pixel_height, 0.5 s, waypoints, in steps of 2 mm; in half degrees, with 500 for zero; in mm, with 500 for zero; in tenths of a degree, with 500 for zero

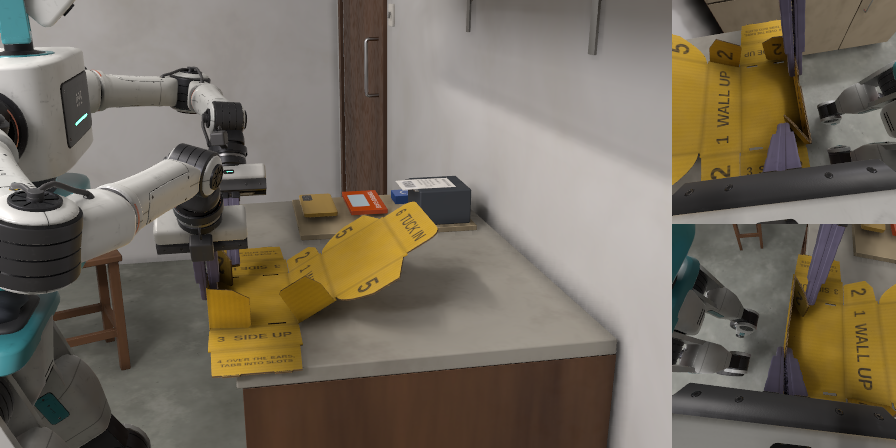R -209 453 1088, -6 87 50, 99 0 13, 3. L -188 452 1219, 6 87 -49, -99 -1 -14, 0. Base. Camera 1337, -1 31 95, 100 2 0

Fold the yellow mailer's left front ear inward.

R208289442500500500497 L232236462499500505500 B500500500
